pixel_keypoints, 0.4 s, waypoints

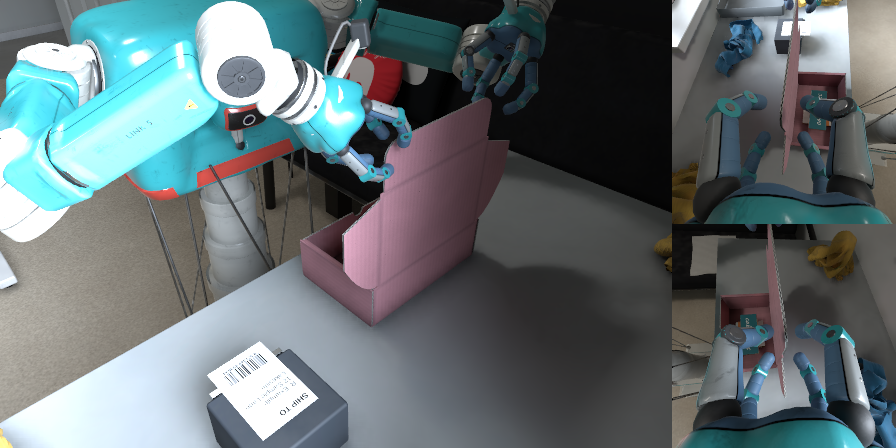R 55 -87 604, 68 30 67, 5 89 -45, 36, tips 0 -24 123, 25 0 123, 0 25 123, -25 0 123. L 214 -180 716, -43 90 -12, -89 -44 -13, 51, tips 0 32 123, 33 0 123, 0 -32 123, -33 0 123. Camera 575, -2 -81 -59

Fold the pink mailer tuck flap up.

R487329526554375516558418528t500508500i493500500m500493500r507500500 L679213498629309500663337497t500492500i491500500m500509500r508500500
